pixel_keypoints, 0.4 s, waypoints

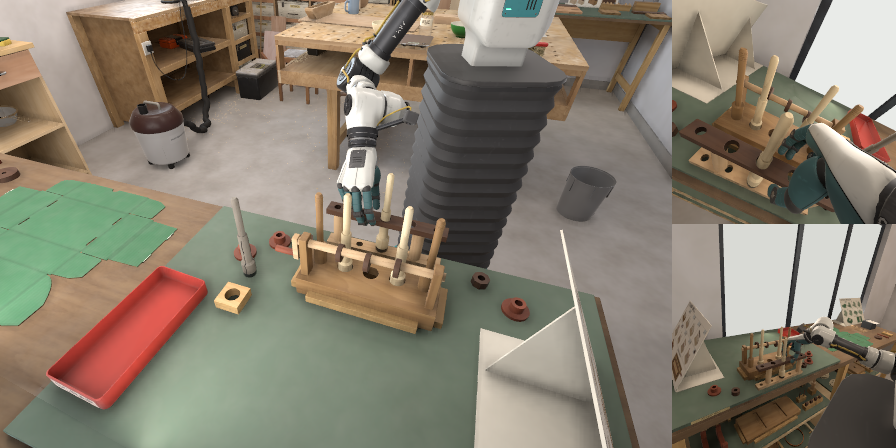R 78 -26 769, 23 81 54, -35 59 -73, 44, tips 15 17 124, 23 76 125, 6 76 125, -10 40 66, -21 39 60. Base. Camera 607, 1 -76 -65

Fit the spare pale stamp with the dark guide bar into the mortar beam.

R529322390544401408535426393t500500500i500500500m500501500r500500500l500500500 B500500500
